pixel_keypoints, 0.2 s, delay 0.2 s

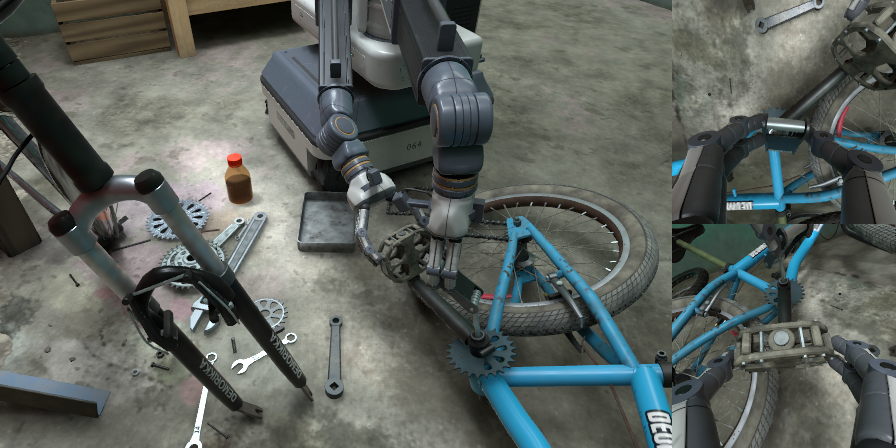R 120 34 891, 49 85 -21, -87 44 -24, 97, tips 0 -58 146, 12 56 147, -12 57 147. L 168 73 734, 6 83 56, 35 -54 76, 36, tips 0 27 145, 12 -25 146, -12 -27 146. Camera 821, 0 -75 -66

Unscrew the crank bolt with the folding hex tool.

R532446498588508496541546500t500537497i500465498m500465498 L630468492609560480612584490t500465484i500524491m500527489
